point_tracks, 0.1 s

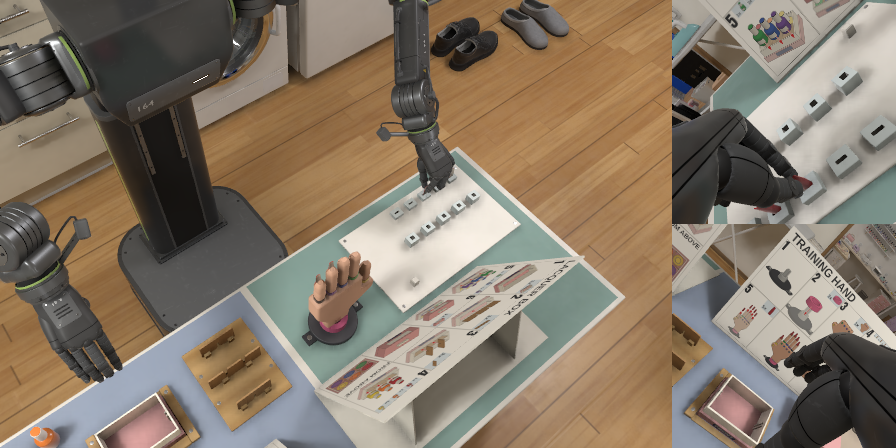R -343 168 865, -4 53 85, 62 68 -39, 81, tips 13 -10 103, 18 89 104, 3 90 105, -11 90 102, -24 88 86. L 195 -81 1288, -4 53 85, -62 -68 40, 0, tips 12 -33 105, 14 -46 106, 5 -37 62, -8 -34 55, -18 -33 50. Base. Camera 1880, 4 -53 -85
0: (69.0, 305.2, 0.763)
1: (80.8, 314.0, 0.884)
2: (113.4, 366.7, 0.845)
3: (0.013, -0.010, 0.103)
4: (0.018, 0.089, 0.104)
5: (0.003, 0.090, 0.105)
6: (-0.011, 0.090, 0.102)
7: (-0.024, 0.088, 0.086)
10: (436.1, 149.7, 1.186)
11: (422.9, 182.1, 1.292)
12: (429.2, 188.2, 1.284)
13: (0.012, -0.033, 0.105)
14: (0.014, -0.046, 0.106)
15: (0.005, -0.037, 0.062)
16: (-0.008, -0.034, 0.055)
17: (-0.018, -0.033, 0.050)
base: (0.000, 0.000, 0.000)

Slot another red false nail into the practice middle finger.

0: (68.9, 305.2, 0.763)
1: (80.7, 313.9, 0.884)
2: (113.4, 366.6, 0.845)
10: (436.8, 147.9, 1.182)
11: (423.4, 180.4, 1.287)
12: (429.9, 186.7, 1.279)
13: (0.013, -0.039, 0.103)
14: (0.015, -0.039, 0.104)
15: (0.005, -0.037, 0.060)
16: (-0.008, -0.034, 0.054)
17: (-0.018, -0.034, 0.049)
